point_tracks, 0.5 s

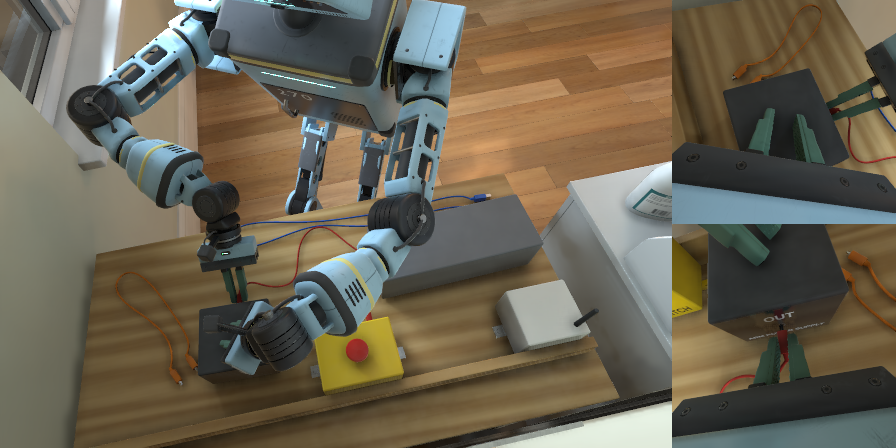R -206 151 877, 14 94 30, -99 16 -2, 12. L -196 211 778, -57 20 80, 38 -80 47, 25. Base. Camera 869, -6 -51 -86
0: (225.4, 241.8, 0.840)
1: (245.4, 293.2, 0.877)
2: (230.6, 295.6, 0.876)
10: (257.1, 336.1, 0.682)
11: (236.5, 323.9, 0.789)
12: (224.7, 346.2, 0.767)
base: (0.000, 0.000, 0.000)

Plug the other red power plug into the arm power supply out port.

0: (225.3, 240.5, 0.845)
1: (242.3, 292.6, 0.879)
2: (233.0, 294.2, 0.878)
10: (258.0, 337.3, 0.689)
11: (237.7, 325.2, 0.795)
12: (225.9, 347.4, 0.774)
